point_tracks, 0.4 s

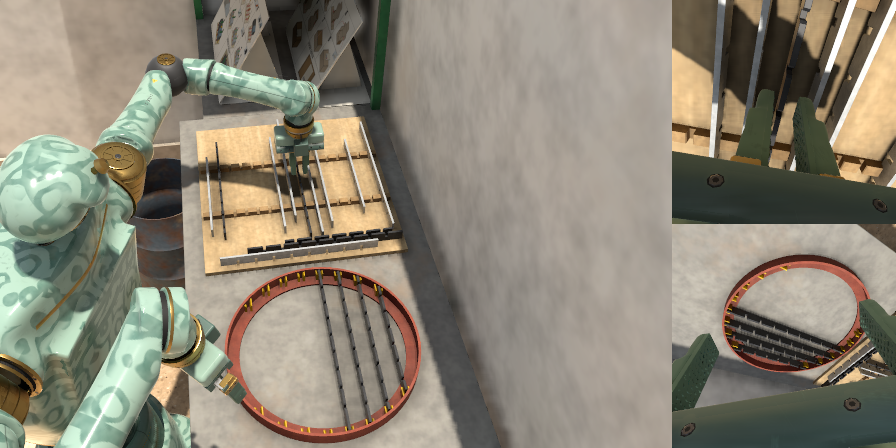R -186 213 971, 11 48 87, -80 -48 36, 110. L -89 -135 1626, -3 68 74, 98 -11 15, 17. Base. Camera 1176, 3 -68 -74
0: (180.9, 343.4, 0.867)
1: (240.1, 395.7, 0.948)
2: (174.4, 345.5, 0.995)
10: (297.8, 128.7, 1.537)
11: (305.7, 166.6, 1.628)
12: (290.6, 168.1, 1.623)
base: (0.000, 0.000, 0.000)

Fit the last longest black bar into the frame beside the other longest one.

0: (180.9, 343.5, 0.867)
1: (240.1, 395.8, 0.948)
2: (174.4, 345.6, 0.995)
10: (298.1, 131.9, 1.543)
11: (306.0, 169.4, 1.634)
12: (290.9, 170.9, 1.628)
